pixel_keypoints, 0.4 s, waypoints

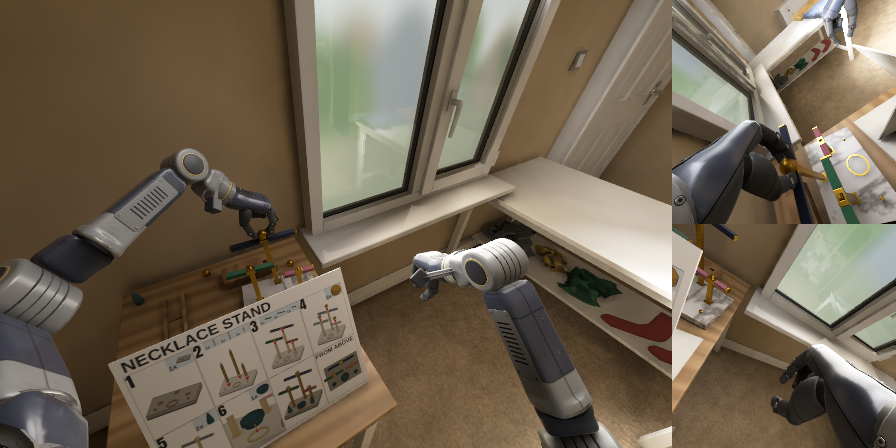R 200 155 607, 0 77 63, -23 -62 75, 11, tips 15 29 124, 15 65 125, 6 43 74, -10 40 66, -22 39 60. L -194 23 675, 0 78 63, -88 30 -37, 18, tips 15 -28 124, 24 -60 126, 7 -62 126, -10 -42 56, -22 -42 51. Base. Head 4 39. Camera 1435, 0 -77 -64

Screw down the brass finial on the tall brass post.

R595543500t500500500i500499500m500500500l501500499 L417454501421511514430512489t501489497i499505499m499506498r500499500l500500500 B500500500
